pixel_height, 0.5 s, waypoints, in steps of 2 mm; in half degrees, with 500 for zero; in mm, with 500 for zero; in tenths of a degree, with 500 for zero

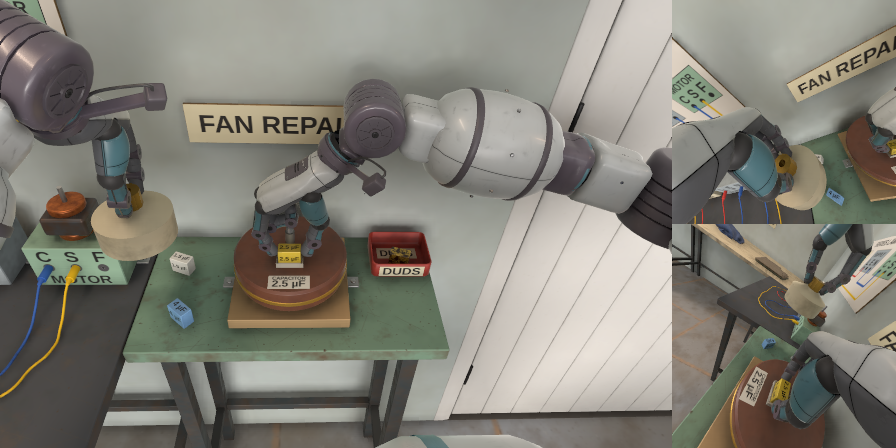R -55 515 537, 0 100 1, -100 0 0, 20, tips 22 31 153, 23 86 155, 9 56 79. L -266 381 488, 0 100 0, 28 0 -96, 22, tips 19 -37 152, 34 -80 154, 9 -78 154. Base. Camera 1432, 3 65 76, 100 -4 0

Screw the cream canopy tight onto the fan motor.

R294218488500502500516t500488500i499511500m500498510 L125193526500500500485t504478493i498512496m500508497 B500500500
